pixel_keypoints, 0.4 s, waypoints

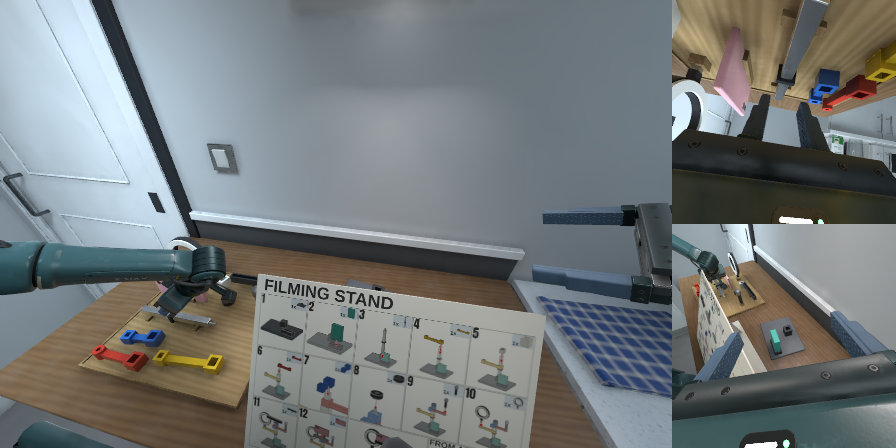R 288 25 301, -67 -2 74, 61 -58 54, 110. L -396 191 542, -69 53 49, -19 52 -83, 35. Base. Camera 531, 0 -85 -53

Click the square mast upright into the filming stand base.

R873541499 L363610560336650556353623552 B500500500
